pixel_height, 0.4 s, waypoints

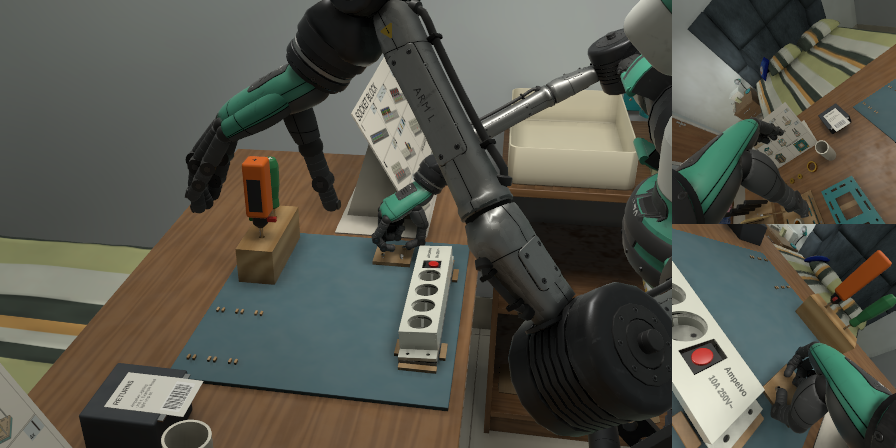R 99 743 1334, 0 100 -1, -98 0 -18, 9, tips 18 30 106, 18 64 107, 6 44 74, -10 41 66, -21 39 60. L -73 313 678, 0 100 1, 98 1 -20, 96, tips 15 12 123, 21 -106 124, 4 -106 125, -13 -107 122, -28 -104 102. Base. Camera 775, -1 45 89, 100 3 0

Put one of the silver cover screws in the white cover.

R399257017500501500500t500500500i500500500m500500501r500500500l501500500 L268194462 B500500500
